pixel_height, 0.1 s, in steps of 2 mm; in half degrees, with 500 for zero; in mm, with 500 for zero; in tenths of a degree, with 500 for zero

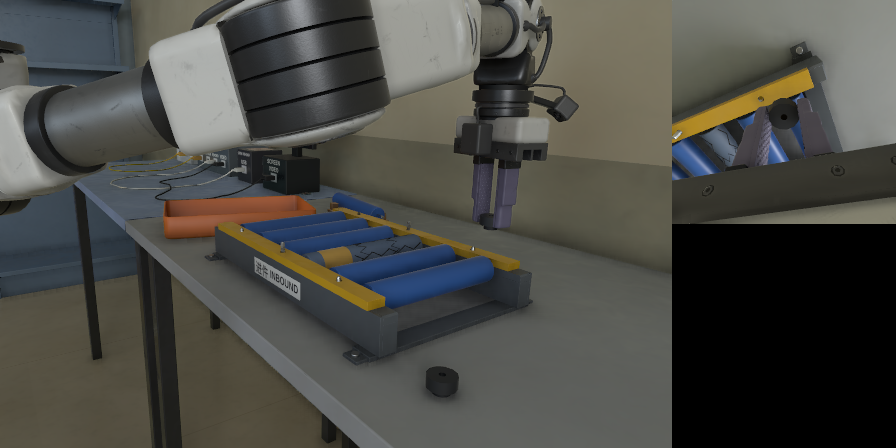R 198 133 605, 0 100 -1, 42 -1 -91, 27. Base. Camera 1043, 0 24 97, 100 -2 0

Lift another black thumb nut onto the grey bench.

R524223455499519499494 B500500500
